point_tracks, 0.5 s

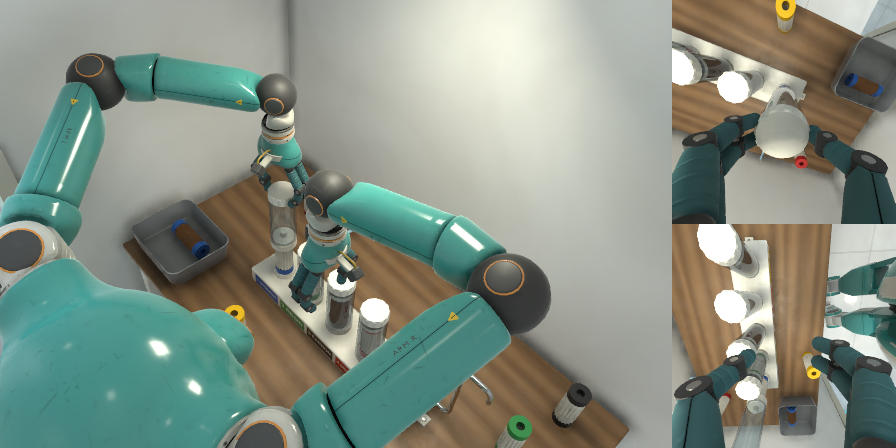R -20 114 1018, -4 68 74, -74 47 -48, 61, tips 0 -40 146, 12 38 147, -12 38 147. L -111 -65 1177, -3 67 74, -86 -40 32, 47, tips 0 31 145, 12 -32 146, -12 -33 147. Base. Camera 1128, 4 -68 -73
0: (325.8, 243.7, 0.929)
1: (340.8, 276.3, 1.037)
2: (305.8, 300.7, 0.998)
3: (0.000, -0.040, 0.146)
4: (0.012, 0.038, 0.147)
5: (-0.012, 0.038, 0.147)
10: (277.9, 144.9, 1.088)
11: (266.6, 184.4, 1.187)
12: (293.9, 197.1, 1.166)
13: (0.000, 0.031, 0.145)
14: (0.012, -0.032, 0.146)
15: (-0.012, -0.033, 0.147)
base: (0.000, 0.000, 0.000)

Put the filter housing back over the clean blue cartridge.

0: (325.8, 243.5, 0.930)
1: (340.9, 276.1, 1.037)
2: (305.7, 300.6, 0.998)
4: (0.012, 0.039, 0.147)
5: (-0.012, 0.039, 0.147)
10: (279.2, 174.3, 1.142)
11: (271.2, 211.0, 1.239)
12: (291.4, 220.8, 1.223)
13: (0.000, -0.007, 0.128)
14: (0.012, 0.000, 0.135)
15: (-0.012, 0.000, 0.136)
